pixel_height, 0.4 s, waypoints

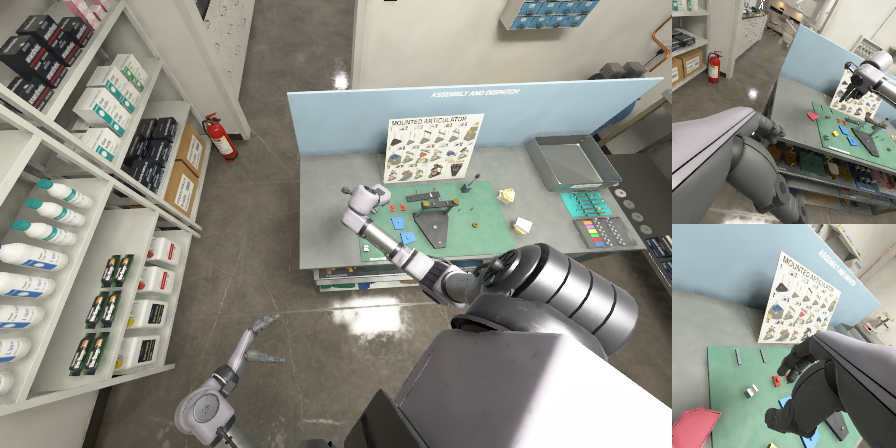R 146 777 438, 3 100 3, 65 -4 76, 44, tips 15 18 124, 23 76 125, 5 77 125, -11 40 66, -27 38 59. L -165 718 -36, 82 55 16, 32 -21 -92, 96, tips 15 12 123, 26 -105 124, 5 -106 125, -16 -106 122, -40 -102 103. Base. Head -48 66. Camera 962, 0 91 41, 100 0 0

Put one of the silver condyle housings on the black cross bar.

R369230115497446501504t500498500i501502500m500502500r500500500l500500499 L277337244i500500500m500500500 B500500500
